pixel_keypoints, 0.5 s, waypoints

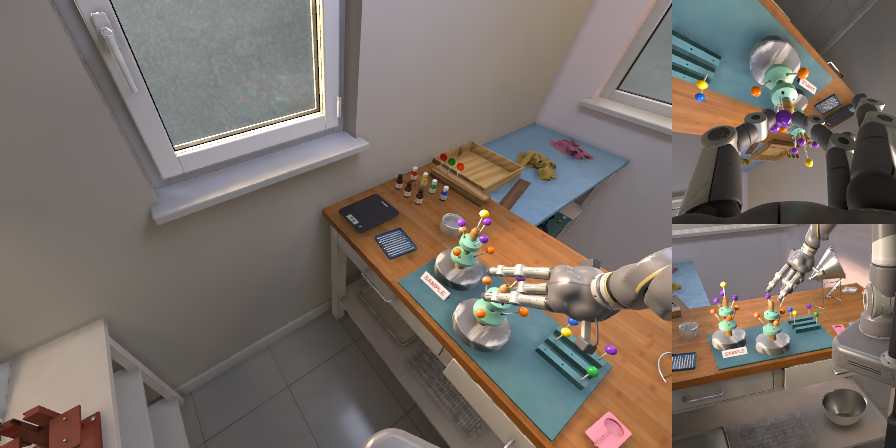R 443 170 661, -7 32 94, -93 -36 5, 18, tips 0 -22 175, 30 97 176, 0 19 178, -30 98 175. Base. Camera 872, 0 -71 -70

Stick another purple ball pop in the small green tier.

R731604530694614526684608524t500513496i500500500m500481493r500501499 B500500500
